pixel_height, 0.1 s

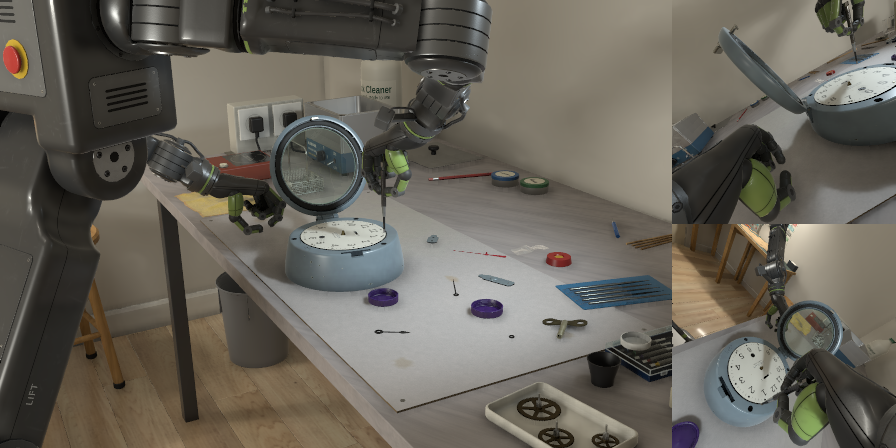R 61 415 1321, -5 100 8, -64 -9 76, 0, tips 17 36 106, 19 53 108, 7 45 63, -10 43 56, -22 42 51. L -151 528 1492, 36 93 -8, -88 31 -37, 3, tips 17 -34 107, 18 -60 107, 6 -43 74, -10 -40 66, -21 -39 59. Base. Camera 554, -1 33 94, 100 4 0

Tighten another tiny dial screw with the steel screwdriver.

R381194139500464500500t502512493i503487491m500500500r500500500l501500501 L267230025500500500501t500500500i500500500m500500499r500500500l500500500 B500500500
